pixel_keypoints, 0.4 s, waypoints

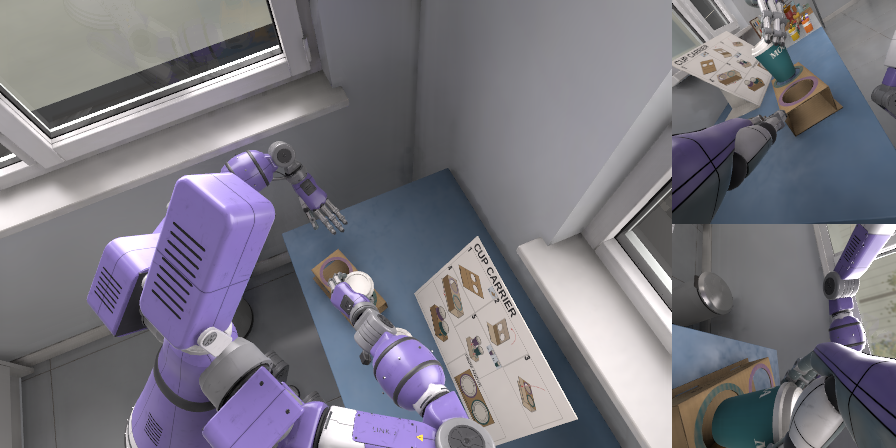R 50 175 1176, 33 -14 93, -88 -40 26, 71, tips 15 6 125, 21 90 127, 4 95 126, -12 90 121. L -59 -28 1399, 17 49 85, -67 -58 46, 29, tips 55 -104 74, 27 -143 97, 4 -153 102, -18 -145 97. Base. Camera 1276, -12 -45 -88

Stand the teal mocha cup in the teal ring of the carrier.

R505630536532618534507599530t498518499i499496500m501489499r501498500 L471452500475479498484491501t500500500i500500501m500500500r500500500 B500500500
